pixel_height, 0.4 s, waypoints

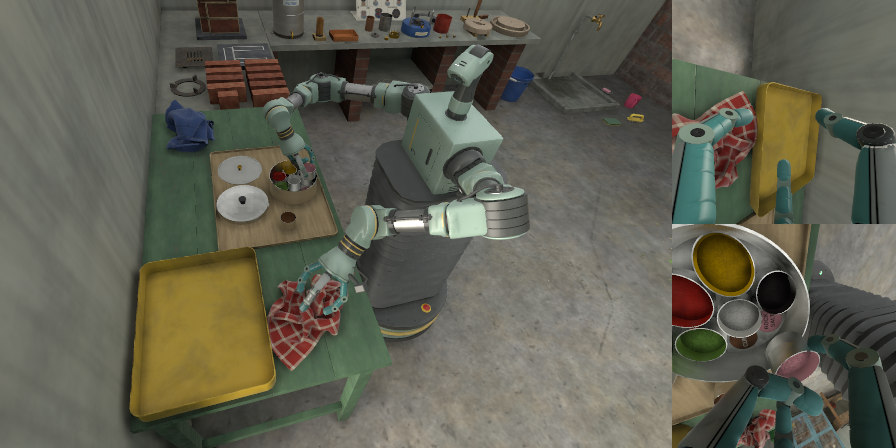R -37 914 1054, 43 90 -10, 87 -44 -22, 56, tips 0 29 102, 35 19 147, -35 19 146. L 15 782 421, -52 69 -51, -31 -70 -64, 80, tips 0 48 147, 42 -24 147, -42 -24 147. Base. Camera 1038, 7 76 65, 100 -9 0

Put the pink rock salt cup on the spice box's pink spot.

R303172100499499501486t500500500i494499499m505499499 L310299256500500500501t500500500i500500500m500500500 B500500500
